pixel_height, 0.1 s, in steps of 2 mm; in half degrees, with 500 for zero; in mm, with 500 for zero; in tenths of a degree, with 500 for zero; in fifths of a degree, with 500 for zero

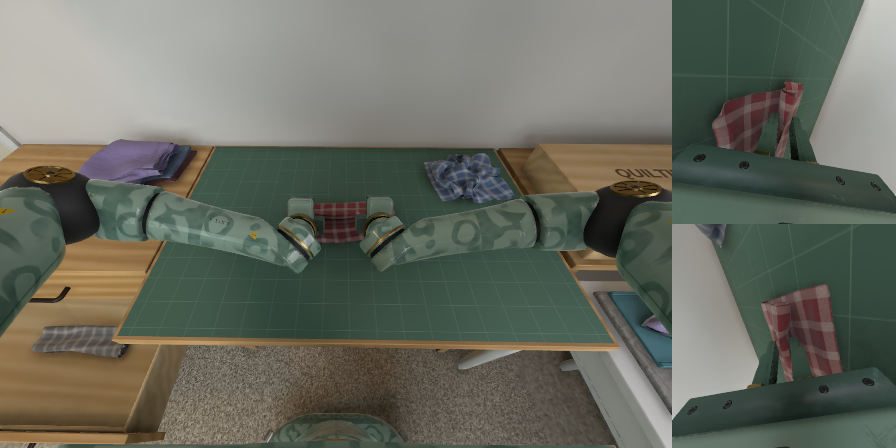R 86 457 398, 1 57 82, 0 82 -57, 17. L -68 457 394, 1 57 82, 1 -82 57, 17. Base. Head 0 52. Camera 1281, 0 78 62, 100 0 0

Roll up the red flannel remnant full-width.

R371209414500500500502 L307211413500500500504 E500500
